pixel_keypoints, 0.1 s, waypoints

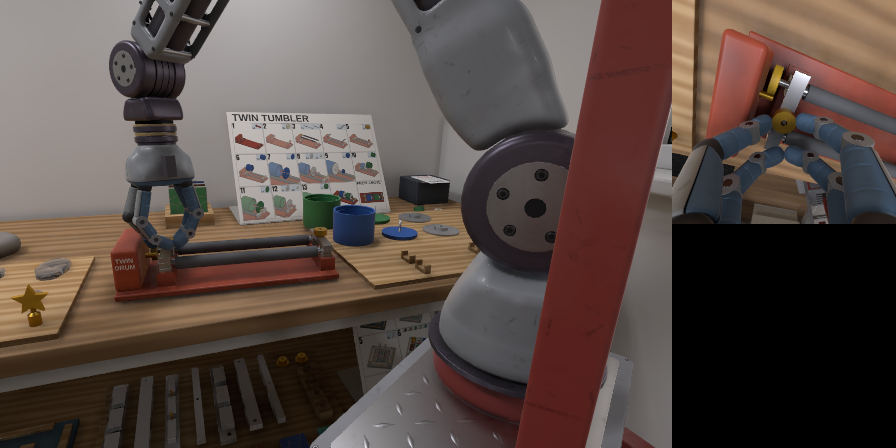R -265 25 636, 2 97 23, 76 -17 62, 22, tips 18 -19 146, 18 19 146, -18 7 143, -18 -8 142. Base. Camera 290, 3 -96 -28

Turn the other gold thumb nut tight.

R327408508330527499349512530t500495500i500504500m500505500r500495501 B500500500
